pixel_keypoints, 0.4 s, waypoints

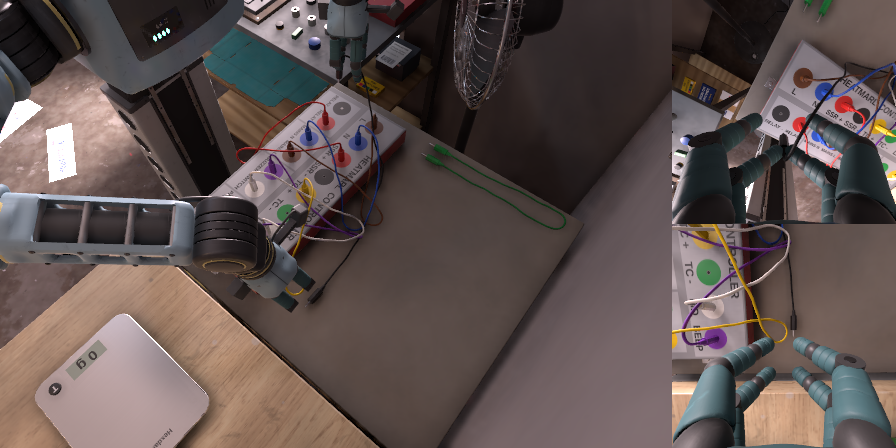R -79 86 684, 17 34 93, 77 55 -34, 19, tips 19 -17 131, 19 17 131, -19 17 131, -19 -17 131. L 26 -298 840, 5 51 86, -17 85 -50, 44, tips 19 30 131, 19 -30 131, -19 -8 126, -19 9 127. Base. Camera 751, -4 -49 -87

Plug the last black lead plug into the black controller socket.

R421554500437572501459597499t500500500i500500500m500500501r500500500 L511217574511310570515279563t500500500i500500500m500516490r500483491 B500500500
